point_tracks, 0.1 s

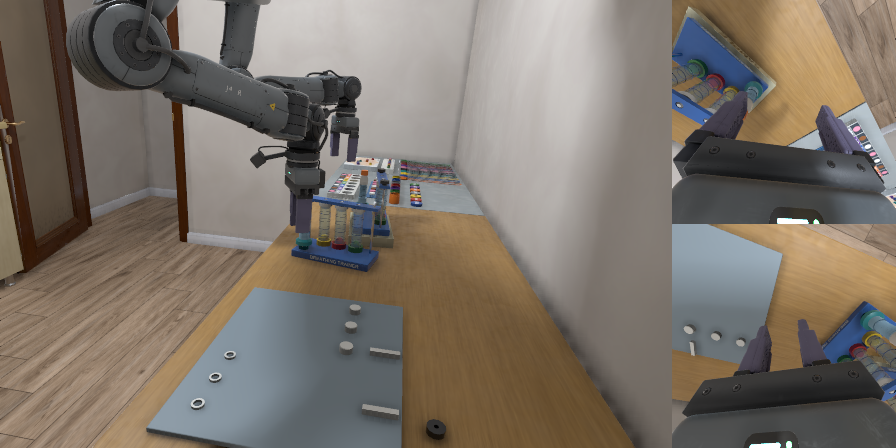R -76 -1 868, -7 95 31, -33 -31 89, 38. L 22 -224 1344, -6 95 31, -51 -30 81, 94. Base. Camera 428, 6 -95 -31
0: (301.1, 165.6, 0.831)
1: (302.2, 226.7, 0.842)
2: (295.2, 218.1, 0.893)
10: (344.3, 116.3, 1.307)
11: (332.8, 151.4, 1.390)
12: (351.2, 157.2, 1.298)
base: (0.000, 0.000, 0.000)

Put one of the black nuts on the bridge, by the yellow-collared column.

0: (296.1, 175.1, 0.784)
1: (296.2, 239.7, 0.794)
2: (291.3, 229.8, 0.847)
10: (344.1, 116.2, 1.307)
11: (332.7, 151.3, 1.390)
12: (351.0, 157.2, 1.298)
